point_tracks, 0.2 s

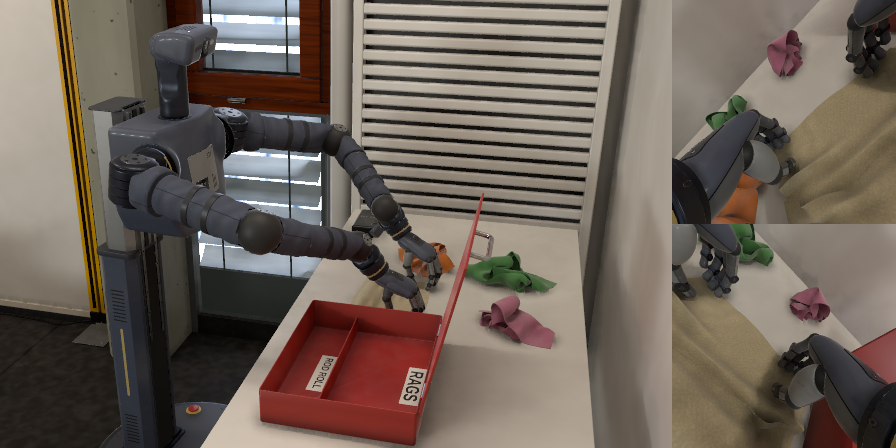R 162 224 1924, 4 92 38, 100 -2 -6, 25, tips 15 29 123, 21 69 126, 4 68 125, -13 67 121, -28 70 109. L 224 158 2088, 4 93 36, -90 -12 42, 24, tips 15 -30 123, 22 -69 126, 4 -68 125, -13 -68 121, -27 -70 110. Base. Camera 1747, 0 -93 -38
0: (400.6, 270.5, 1.879)
1: (392.1, 314.8, 1.925)
2: (410.4, 314.5, 1.923)
3: (0.015, 0.029, 0.123)
4: (0.021, 0.069, 0.126)
5: (0.004, 0.068, 0.125)
6: (-0.013, 0.067, 0.121)
7: (-0.028, 0.070, 0.109)
10: (419.1, 240.8, 2.045)
11: (411.5, 281.3, 2.097)
12: (427.0, 283.9, 2.078)
13: (0.015, -0.030, 0.123)
14: (0.022, -0.069, 0.126)
15: (0.004, -0.068, 0.125)
16: (-0.013, -0.068, 0.121)
17: (-0.027, -0.070, 0.110)
base: (0.000, 0.000, 0.000)

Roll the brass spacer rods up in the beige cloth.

0: (400.4, 272.4, 1.881)
1: (389.6, 316.7, 1.928)
2: (412.1, 316.4, 1.924)
3: (0.014, 0.017, 0.126)
4: (0.021, 0.068, 0.125)
6: (-0.013, 0.068, 0.121)
10: (419.0, 242.4, 2.047)
11: (409.4, 282.5, 2.102)
12: (428.4, 285.7, 2.079)
13: (0.014, -0.019, 0.125)
14: (0.021, -0.067, 0.126)
15: (0.004, -0.067, 0.125)
16: (-0.013, -0.067, 0.121)
